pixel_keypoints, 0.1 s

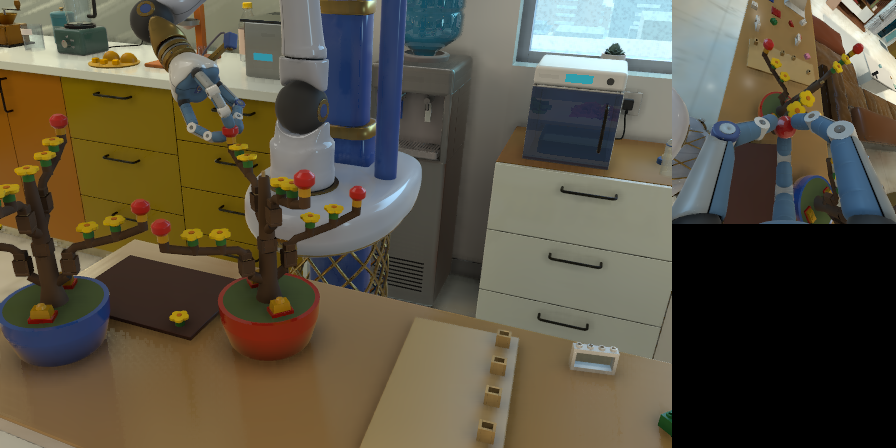R -175 -157 998, 57 78 -27, -65 23 -72, 18, tips 0 -16 146, 16 8 145, -14 9 145. Base. Camera 585, 1 -91 -42

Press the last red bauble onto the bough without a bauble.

R355275498398352493387355504t500517491i477488486m523488485 B500500500
